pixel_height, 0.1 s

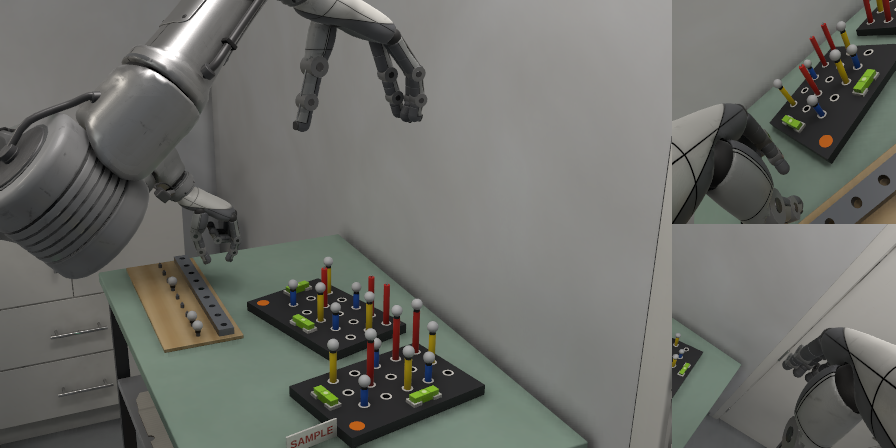R 17 228 940, 0 100 0, 92 0 40, 104, tips 9 -10 133, 25 112 135, 7 113 135, -11 113 131. L -235 685 1624, 1 100 0, -96 0 -27, 14, tips 15 -29 134, 16 -73 135, 7 -46 79, -11 -43 71. Base. Camera 792, 0 36 93, 100 0 0

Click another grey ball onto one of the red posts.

R351111564500500500500 L196256095500501500500t501500500i500501500m500499501r500500500 B500500500
